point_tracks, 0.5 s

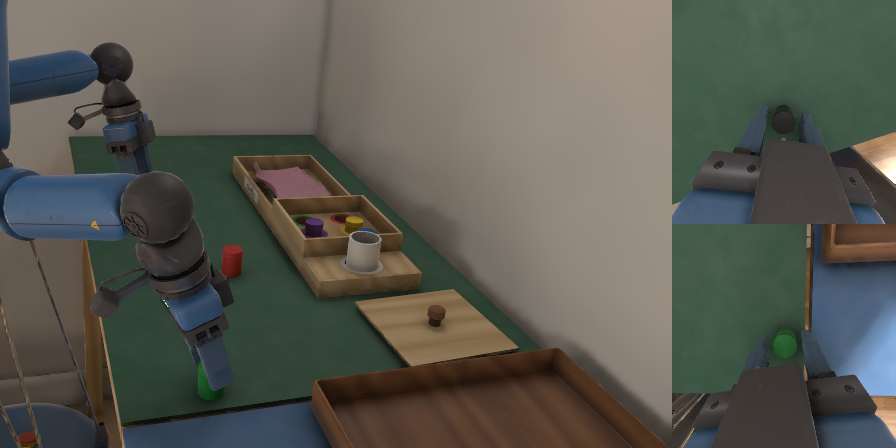R -150 168 910, 17 83 52, 49 39 -78, 48. L -368 -78 1422, 14 92 36, -17 38 -91, 46. Base. Camera 563, 11 -91 -39
0: (183.2, 283.9, 0.847)
1: (200.4, 348.4, 0.936)
2: (221.0, 378.4, 0.884)
10: (124.1, 119.7, 1.379)
11: (132.0, 187.7, 1.392)
12: (146.4, 176.0, 1.452)
base: (0.000, 0.000, 0.000)

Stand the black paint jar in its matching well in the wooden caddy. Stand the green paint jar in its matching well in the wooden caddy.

0: (183.7, 285.5, 0.848)
1: (201.4, 350.6, 0.936)
2: (220.8, 378.8, 0.887)
10: (124.5, 120.6, 1.380)
11: (132.9, 188.2, 1.395)
12: (146.3, 177.2, 1.451)
